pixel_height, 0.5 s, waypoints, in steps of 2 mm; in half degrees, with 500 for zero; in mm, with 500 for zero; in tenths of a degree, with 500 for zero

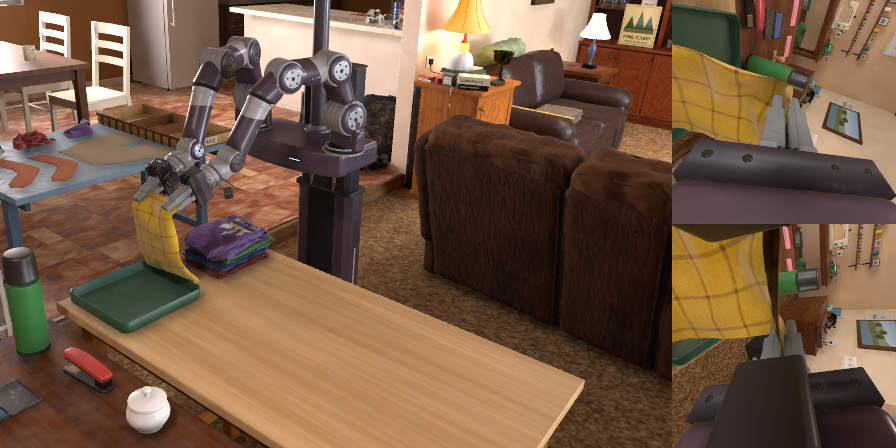R -494 660 1601, -46 40 -79, -24 -91 -33, 7. L -400 651 1529, -62 40 -68, -24 -92 -32, 7. Base. Camera 1711, 2 40 91, 100 -5 0

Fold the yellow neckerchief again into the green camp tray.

R131213509500500500498 L160222514500500500499 B500499500
